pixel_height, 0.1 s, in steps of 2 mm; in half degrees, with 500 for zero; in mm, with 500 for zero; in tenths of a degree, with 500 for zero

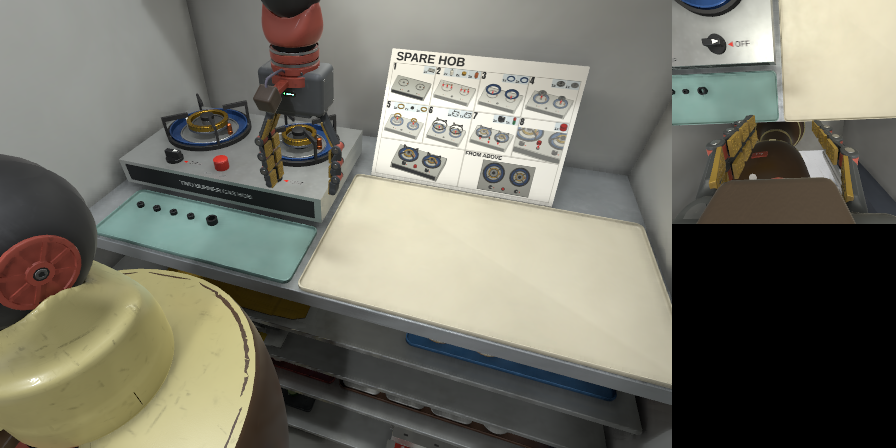R -57 364 530, -1 100 0, 95 1 -32, 89. Base. Camera 1381, -1 66 75, 100 1 0

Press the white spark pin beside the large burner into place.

R302177508 B500500500
